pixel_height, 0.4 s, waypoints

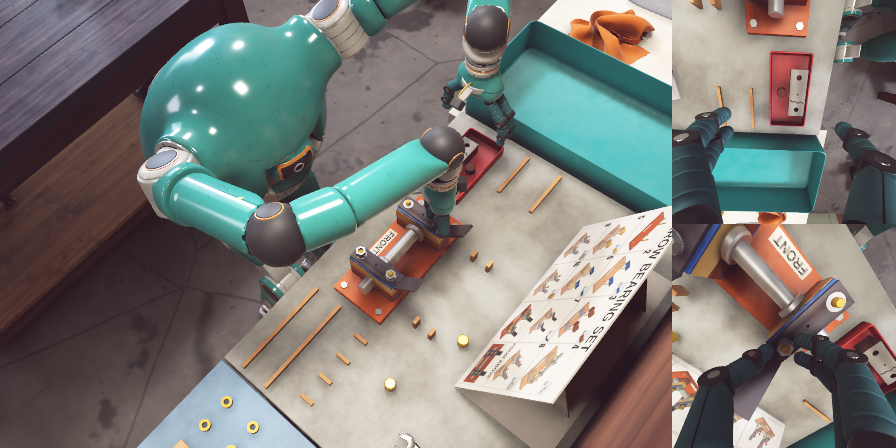R 76 1108 630, 0 100 1, -11 -1 99, 21, tips 0 -20 145, 12 19 147, -12 18 147. L 157 1034 806, 0 100 1, -74 -1 67, 115, tips 0 66 145, 12 -65 147, -12 -65 147. Base. Camera 1209, -9 86 49, 99 11 0

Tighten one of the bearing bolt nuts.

R437216114500500500499t500501500i500499500m500500500 L475118175500500500501t500500500i500500500m500500500 B500500500
